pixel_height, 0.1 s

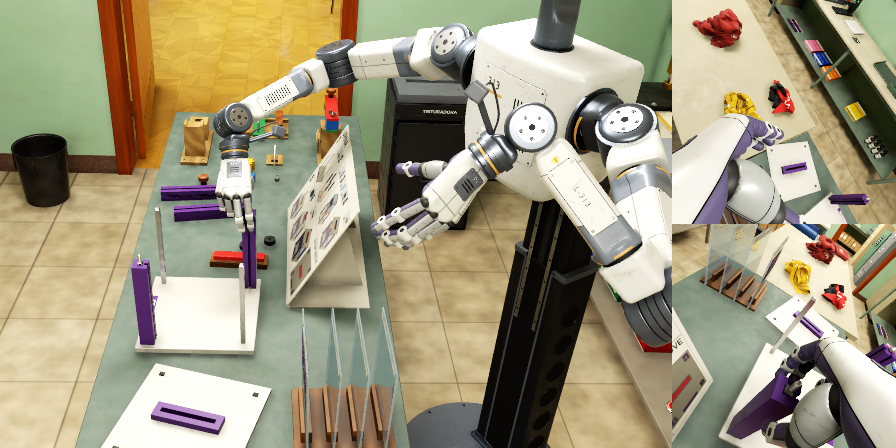R -151 937 1444, 13 99 -5, 1 -5 -100, 44, tips 15 18 124, 24 76 125, 6 76 125, -10 40 63, -21 39 57. L 111 588 979, -73 49 47, 30 -39 87, 96, tips 15 12 123, 21 -106 124, 4 -106 125, -13 -107 122, -28 -104 102. Base. Camera 1134, 3 54 84, 100 -5 0

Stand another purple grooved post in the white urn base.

R247219197500500500501t500500500i500500500m500500500r500500503l500500502 L391197546 B500500500
